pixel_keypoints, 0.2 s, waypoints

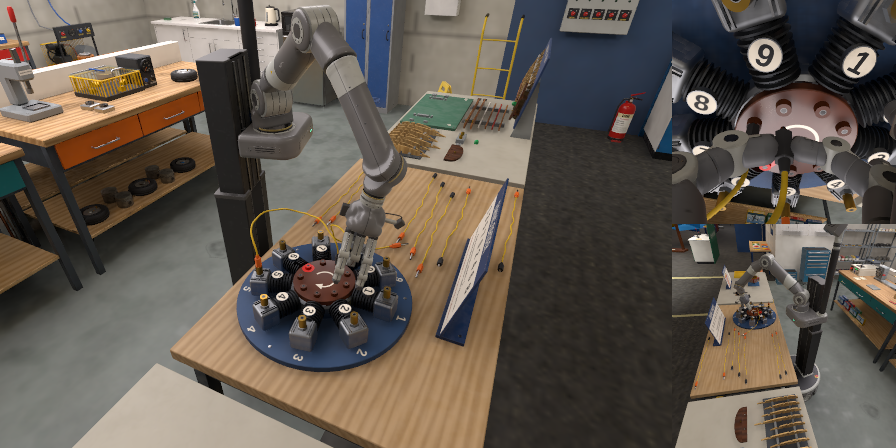R 38 89 1073, -27 81 52, -6 52 -85, 8, tips 0 -17 157, 30 96 176, 0 14 160, -30 95 176. Base. Camera 1644, 0 -83 -56

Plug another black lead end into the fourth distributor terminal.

R525505515510555510510561517t500522485i500500500m500462468r500501500 B500500500
